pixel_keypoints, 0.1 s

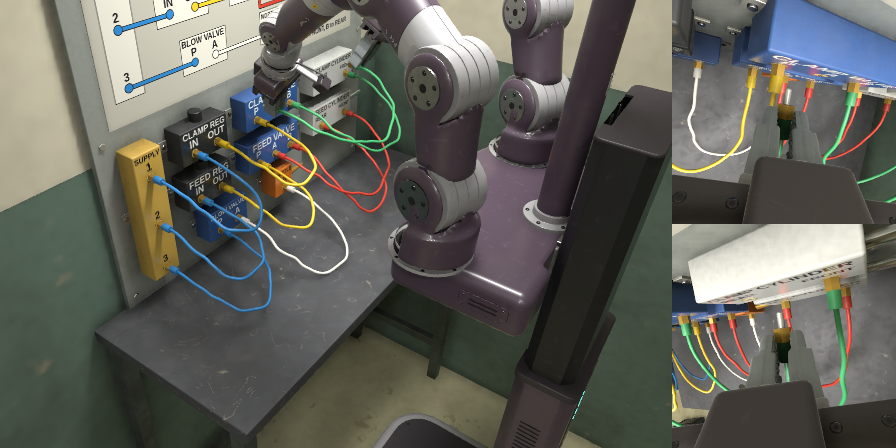R 52 -385 1411, -56 69 46, 52 -14 84, 13. L -124 -239 1207, -16 40 90, 54 -73 42, 13. Base. Camera 1693, 3 -81 -59

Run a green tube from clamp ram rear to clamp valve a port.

R551193500518257504523258496 L442267500441318498435328502 B500500500
